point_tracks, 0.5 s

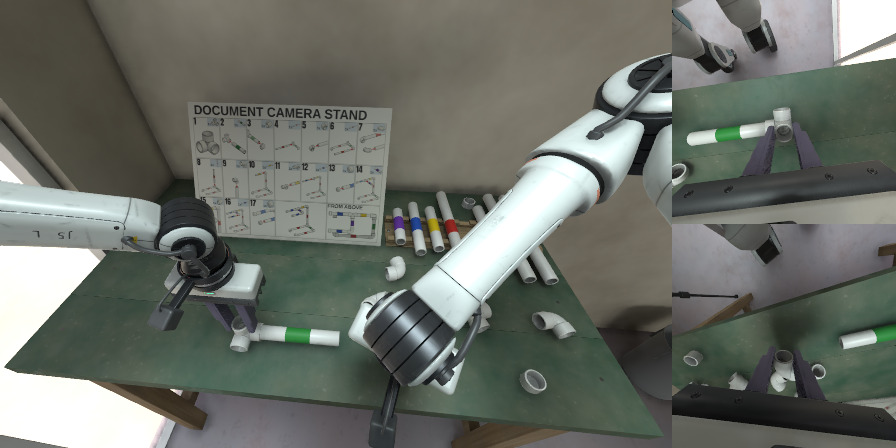R 110 219 454, 18 47 86, -86 -35 38, 32. L -180 189 504, 0 71 71, -100 -6 5, 32. Base. Head -10 44. Camera 536, 0 -72 -69
0: (401.3, 345.9, 0.351)
1: (413.9, 359.4, 0.444)
2: (384.9, 343.1, 0.464)
10: (221.2, 288.9, 0.419)
11: (226.6, 321.2, 0.505)
12: (253.5, 323.4, 0.503)
base: (0.000, 0.000, 0.000)
head: (-0.174, 0.767)

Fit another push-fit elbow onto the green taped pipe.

0: (383.3, 357.6, 0.366)
1: (388.5, 358.9, 0.470)
2: (364.6, 354.7, 0.476)
10: (220.9, 288.8, 0.418)
11: (229.2, 321.4, 0.505)
12: (251.0, 323.2, 0.502)
